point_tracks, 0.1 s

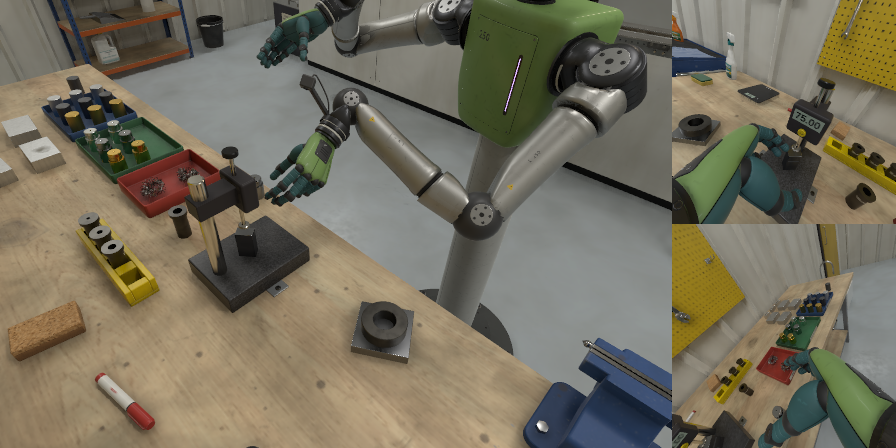R -123 -384 956, -31 92 -24, -87 -17 46, 96, tips 15 -12 123, 21 106 124, 4 106 125, -13 107 122, -28 104 102. L -122 -76 831, -77 52 38, -7 -66 75, 56, tips 15 -11 124, 24 -82 126, 6 -83 125, -10 -41 65, -22 -40 59. Camera 655, 0 -75 -66
0: (298.8, 13.7, 0.985)
1: (302.6, 55.3, 0.930)
2: (261.4, 55.8, 0.983)
3: (0.015, -0.012, 0.123)
4: (0.021, 0.106, 0.124)
5: (0.004, 0.106, 0.125)
6: (-0.013, 0.107, 0.122)
7: (-0.028, 0.104, 0.102)
10: (319.1, 149.6, 0.785)
11: (274.5, 173.8, 0.859)
12: (273.0, 196.4, 0.802)
13: (0.015, -0.011, 0.124)
14: (0.024, -0.082, 0.126)
15: (0.006, -0.083, 0.125)
16: (-0.010, -0.041, 0.065)
17: (-0.022, -0.040, 0.059)

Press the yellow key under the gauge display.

0: (298.8, 13.7, 0.985)
1: (302.6, 55.2, 0.929)
2: (261.4, 55.7, 0.982)
10: (311.9, 139.1, 0.779)
11: (267.5, 165.0, 0.853)
12: (266.1, 187.0, 0.796)
13: (0.016, -0.011, 0.124)
14: (0.023, -0.082, 0.126)
17: (-0.021, -0.040, 0.058)
